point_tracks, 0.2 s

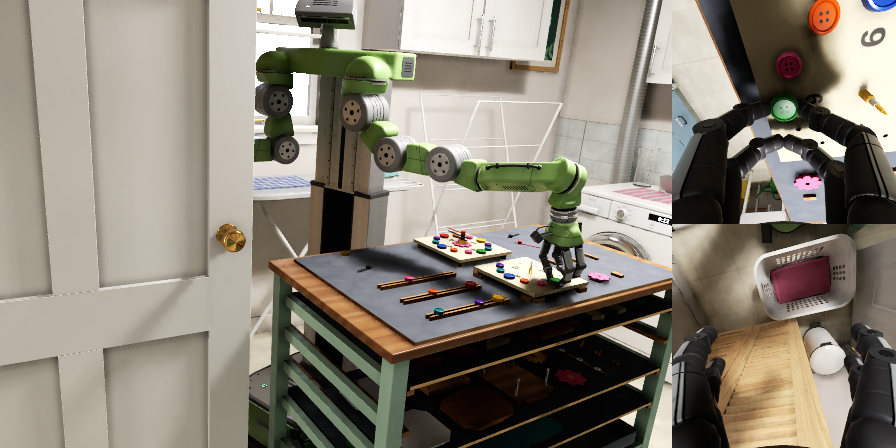R -600 -88 1792, -6 96 27, 34 28 -90, 126, tips 18 -74 147, 18 74 147, -18 74 147, -18 -74 147. L 553 130 1385, 10 94 32, -34 -27 90, 22, tips 19 19 146, 18 -19 146, -18 -6 142, -18 6 142. Base. Camera 522, 6 -96 -27
0: (144.6, 157.7, 1.759)
1: (144.8, 190.1, 1.858)
2: (146.5, 200.9, 1.726)
3: (0.018, -0.074, 0.147)
4: (0.018, 0.074, 0.147)
5: (-0.018, 0.074, 0.147)
6: (-0.018, -0.074, 0.147)
10: (562.3, 230.0, 1.347)
11: (555.1, 272.9, 1.404)
12: (567.0, 279.0, 1.366)
13: (0.019, 0.019, 0.146)
14: (0.018, -0.019, 0.146)
15: (-0.018, -0.006, 0.142)
16: (-0.018, 0.006, 0.142)
base: (0.000, 0.000, 0.000)

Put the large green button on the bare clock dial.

0: (144.5, 157.8, 1.759)
1: (144.7, 190.2, 1.858)
2: (146.4, 201.0, 1.726)
10: (562.2, 229.6, 1.347)
11: (557.0, 273.5, 1.398)
12: (564.8, 277.5, 1.373)
13: (0.019, 0.013, 0.144)
14: (0.018, -0.010, 0.143)
15: (-0.018, -0.004, 0.141)
16: (-0.018, 0.004, 0.141)
